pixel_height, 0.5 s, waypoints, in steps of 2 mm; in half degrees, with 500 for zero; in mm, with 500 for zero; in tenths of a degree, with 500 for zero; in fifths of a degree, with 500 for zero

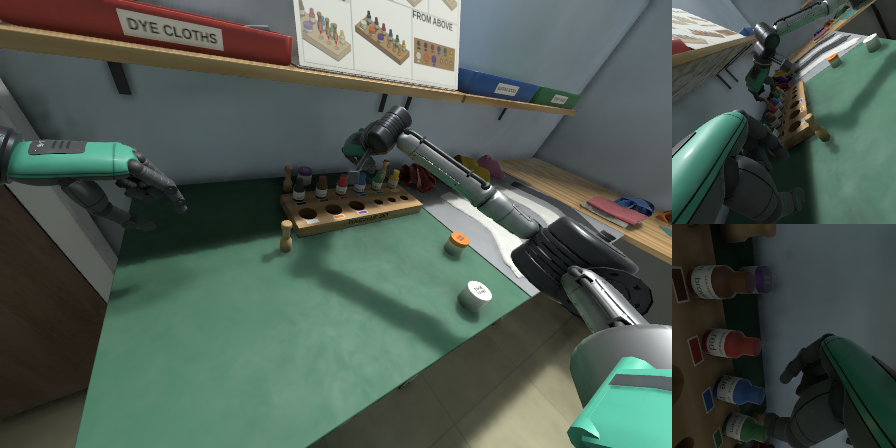R 121 253 585, 47 70 54, -75 0 66, 22, tips 15 21 124, 15 73 125, 6 44 74, -10 40 66, -21 39 59. L -219 240 265, 36 90 24, -75 43 -50, 21, tips 15 -22 124, 15 -71 125, 6 -44 75, -10 -40 66, -22 -39 59. Base. Head -28 20. Camera 1107, 11 62 77, 98 -17 0

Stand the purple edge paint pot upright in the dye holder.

R342161429503485497506t500496500i500505500m500500500r500500499l500500500 L161214433500500500501t500499500i500500500m500500500r500500500l500500500 E500500
